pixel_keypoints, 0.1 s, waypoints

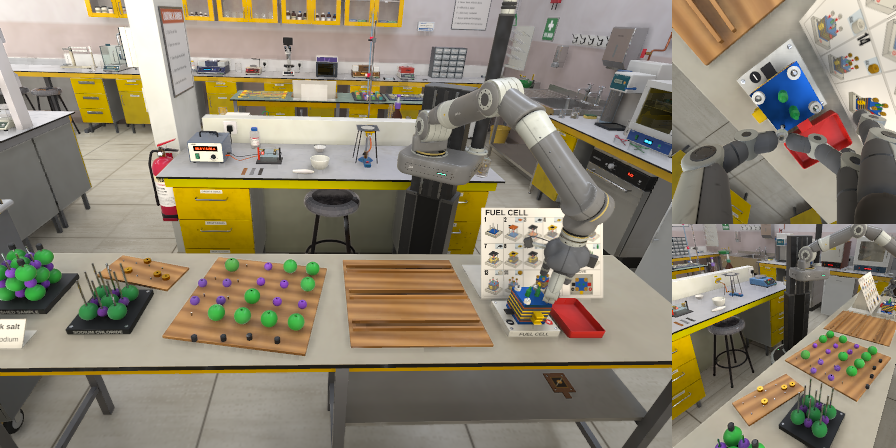R 588 190 1013, 0 85 53, 57 -43 70, 9, tips 0 -19 158, 30 98 175, 0 13 160, -30 95 176. Base. Camera 775, 3 -87 -49

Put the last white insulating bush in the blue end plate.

R726552502711606505712600499t500505497i500497501m500492495r500500500 B500500501
